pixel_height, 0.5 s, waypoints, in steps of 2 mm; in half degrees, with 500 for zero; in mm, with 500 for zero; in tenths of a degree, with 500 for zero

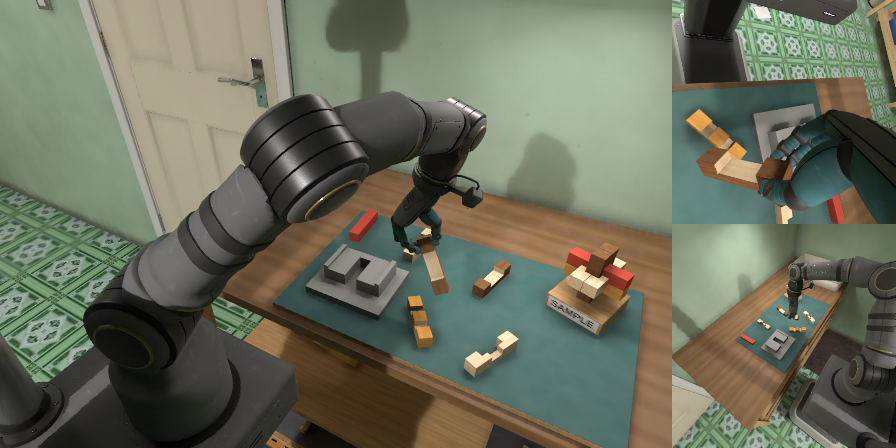R 126 478 607, 38 92 13, -93 38 5, 18, tips 13 23 104, 19 53 106, 3 53 106. Base. Camera 1462, -2 58 81, 100 4 0

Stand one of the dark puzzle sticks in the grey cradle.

R371223493556537535486t501523492i499487496m501491496
